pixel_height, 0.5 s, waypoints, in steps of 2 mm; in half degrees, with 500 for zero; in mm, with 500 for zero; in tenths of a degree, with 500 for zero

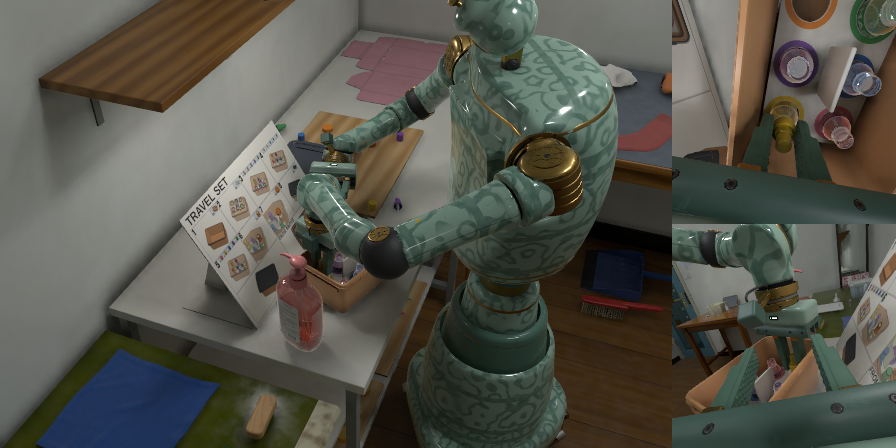R -34 953 1269, -12 -1 -99, -99 0 12, 55. L -47 1051 1144, 1 100 -1, 74 -1 -67, 22. Base. Camera 1898, -1 63 78, 100 2 0

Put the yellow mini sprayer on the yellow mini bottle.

R327198473500500499500 L322268421501624499490 B500500501
